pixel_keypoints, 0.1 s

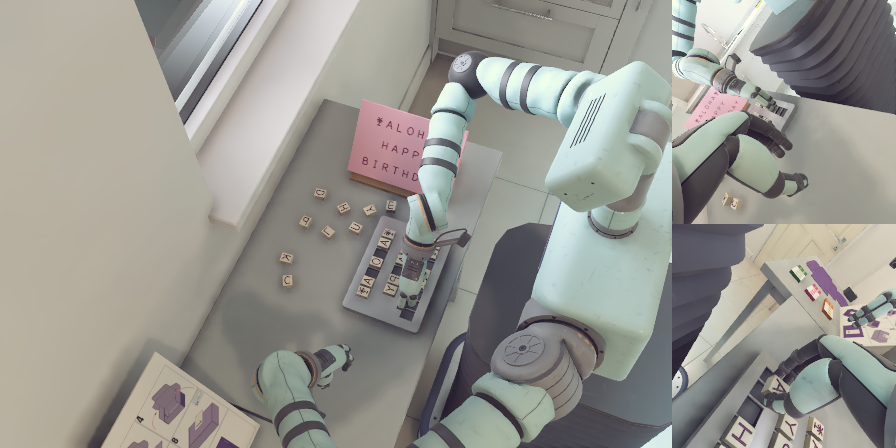R 152 146 1461, 6 48 87, -40 81 -42, 17, tips 13 23 105, 17 52 105, 3 53 105. L -3 272 1324, 6 49 87, -68 65 -32, 32, tips 13 -17 104, 18 -61 105, 3 -62 105. Base. Camera 1403, -6 -49 -87

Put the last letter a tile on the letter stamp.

R577571500577602498573617502t500505499i501496499m500498499 L493689500487739499508705501t500500500i500500500m500499500 B500500500
